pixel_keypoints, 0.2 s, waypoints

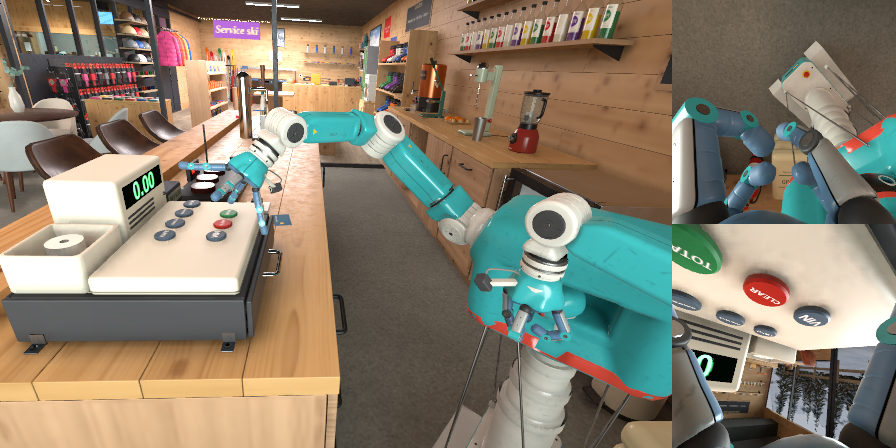R -239 -36 712, -63 77 -8, 16 3 -99, 126, tips 0 -103 101, 104 0 100, 0 104 101, -104 0 101. L 308 188 589, -5 91 41, -75 -30 59, 6, tips 0 0 123, 19 0 91, 0 -19 91, -19 0 91. Camera 432, 5 -91 -41

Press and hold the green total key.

R415415499383481499369481498t500498498i501500499m500501499r499500499 L701574500672658503691671498t500500501i500500500m500500500r500500500
